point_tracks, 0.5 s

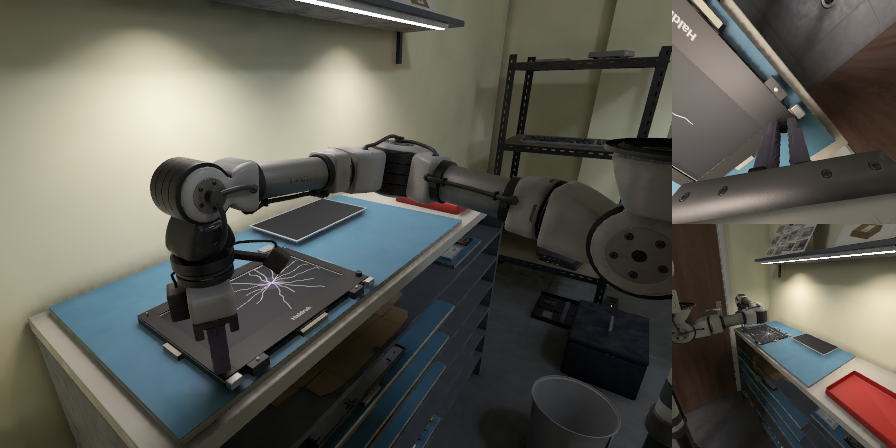R -149 172 477, 2 93 36, 40 32 -86, 11. Base. Camera 376, -2 -93 -36
0: (205.5, 274.7, 0.433)
1: (217.7, 349.4, 0.490)
2: (221.1, 364.9, 0.463)
base: (0.000, 0.000, 0.000)

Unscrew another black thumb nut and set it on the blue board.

0: (205.5, 257.3, 0.447)
1: (219.3, 332.7, 0.502)
2: (218.5, 345.3, 0.478)
